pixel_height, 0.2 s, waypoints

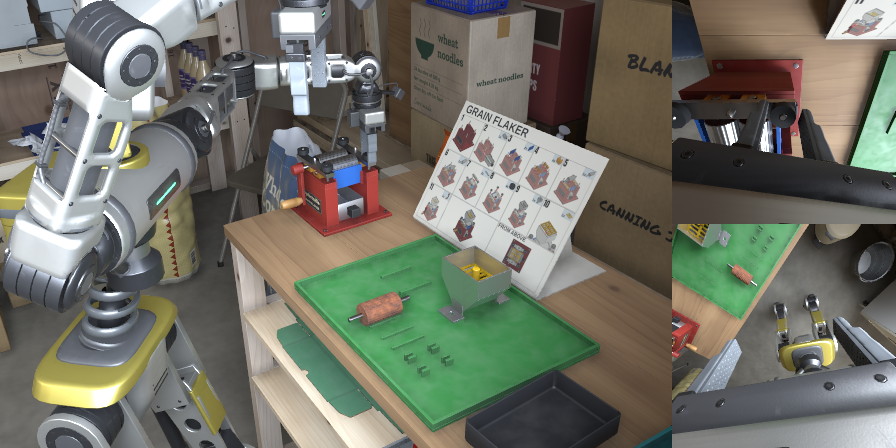R -50 311 968, 0 100 0, -18 0 -98, 110. L 46 657 1555, 0 100 0, 28 0 -96, 37. Base. Camera 817, -2 48 88, 100 5 0

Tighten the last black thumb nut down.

R310090507 L368153160500499500463 B500500500
